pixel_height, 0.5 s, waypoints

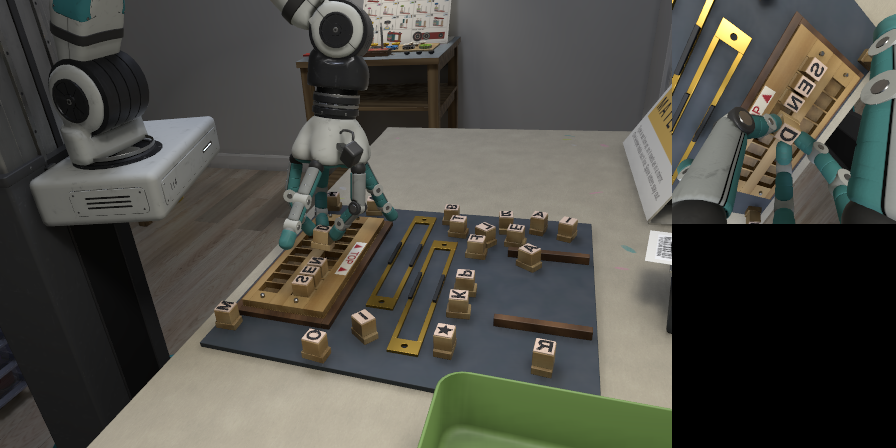R -47 329 652, -18 97 -16, -75 -3 66, 20, tips 0 -18 146, 109 -35 133, 11 16 147, -10 13 146, -106 -34 135. Base. Camera 408, -4 45 89, 100 10 0

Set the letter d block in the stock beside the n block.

R325235064500500501498t500502499i501500499m499499500r500500500l496499496
